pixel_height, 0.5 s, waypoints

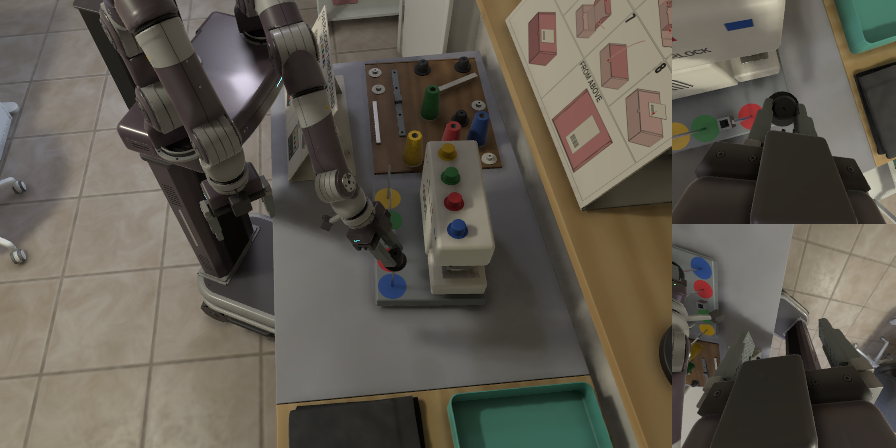R -214 849 577, 0 100 0, -89 0 -46, 94. L 72 1039 605, 51 83 -23, -41 0 -91, 32. Base. Camera 1226, -4 83 55, 100 5 0

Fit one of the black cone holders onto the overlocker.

R243219377500499500500 L390261152501499500499 B500500500
